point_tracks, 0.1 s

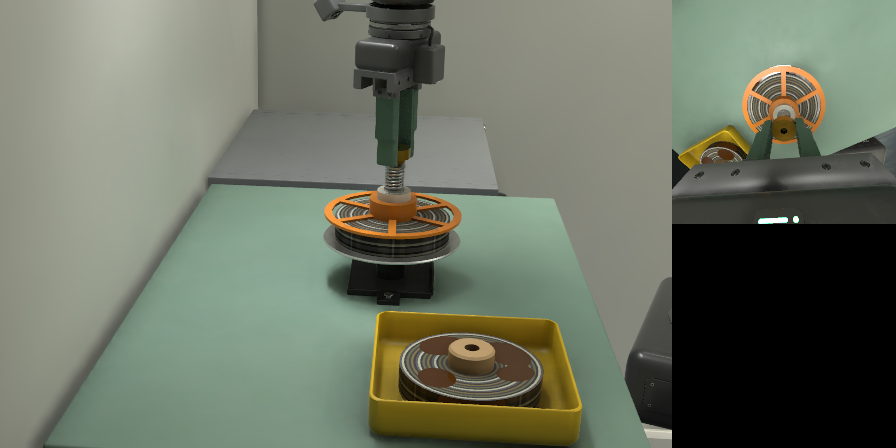R 63 -78 1059, -1 94 34, 49 -29 82, 29. Camera 441, 2 -94 -34
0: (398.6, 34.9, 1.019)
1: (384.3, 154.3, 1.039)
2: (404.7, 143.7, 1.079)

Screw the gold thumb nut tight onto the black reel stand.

0: (399.3, 34.4, 1.018)
1: (378.4, 151.5, 1.047)
2: (411.4, 145.6, 1.071)
